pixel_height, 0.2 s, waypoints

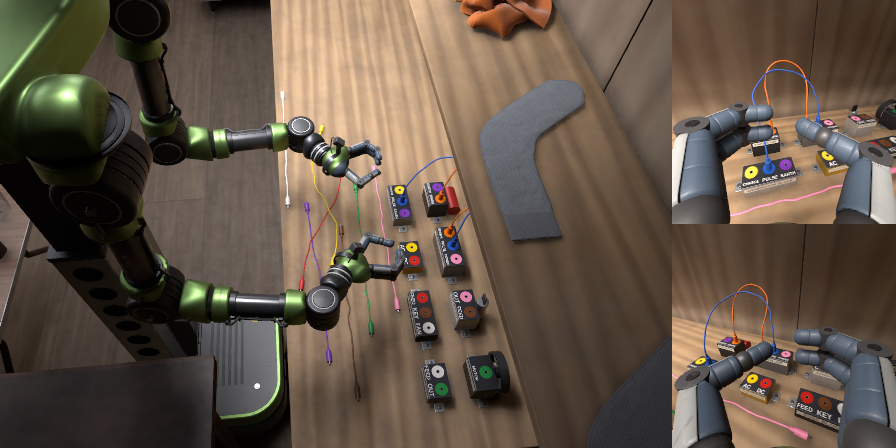R 141 1049 655, 90 5 43, 43 -10 -89, 21, tips 0 -20 130, 12 18 130, -12 18 130. L 115 1058 911, 99 3 -13, -13 10 -99, 21, tips 0 20 129, 12 -19 130, -12 -18 130. Base. Camera 1284, 0 82 57, 100 0 0

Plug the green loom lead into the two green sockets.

R393259206476484504499t500501500i500500500m500500500 L375167198524518508499t500500500i500500500m500500500 B500500500
